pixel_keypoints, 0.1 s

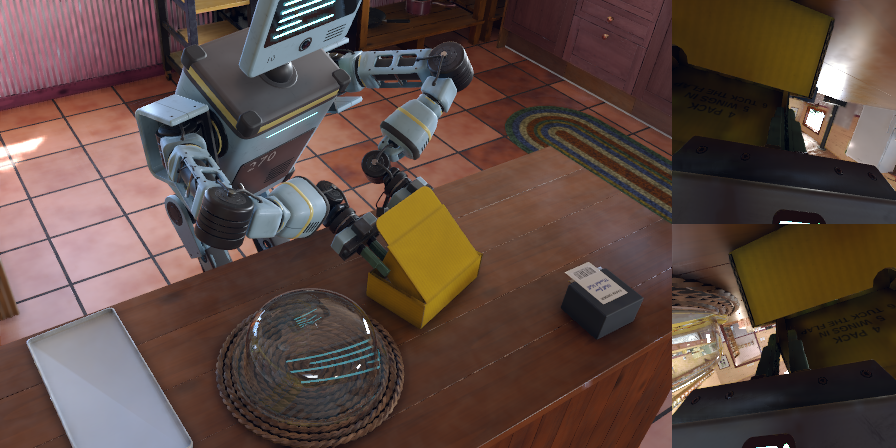R 112 94 1493, 67 70 -25, 70 -49 52, 13. L 245 1 1614, 70 67 -26, 63 -42 65, 2. Base. Camera 1104, 5 -78 -63

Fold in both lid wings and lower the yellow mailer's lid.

R503491505536553507544543504 L567449501604498501601502503 B500500500
